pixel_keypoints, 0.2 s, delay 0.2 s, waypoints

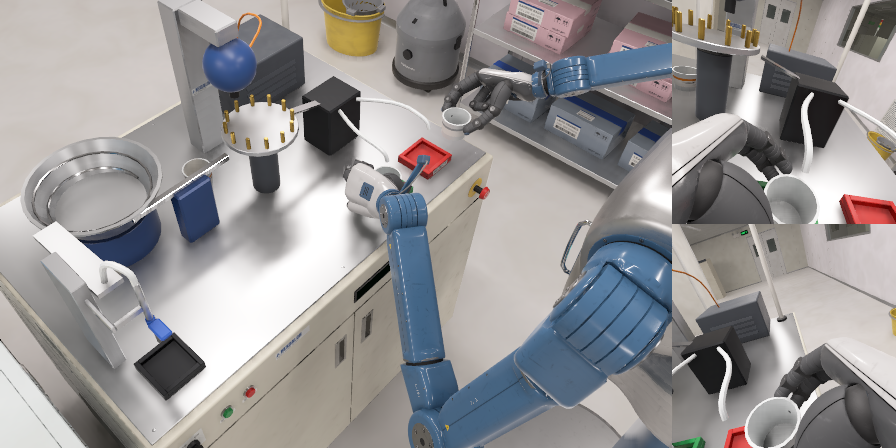R 314 -269 1574, -69 68 25, -45 -68 58, 62, tips 21 24 177, 33 109 178, 9 106 178, -14 61 80, -31 59 72. L 120 -108 1507, 36 -10 93, 88 36 -31, 78, tips 21 -16 177, 33 -116 178, 9 -116 178, -14 -57 90, -31 -57 82. Camera 1134, 0 -65 -76

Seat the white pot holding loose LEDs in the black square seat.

R654293501627357504612334499t501511499i499492499m500497498r500500500l501500501 L531435493566444492527422494t500505500i500495500m500495500r500500503l501501502
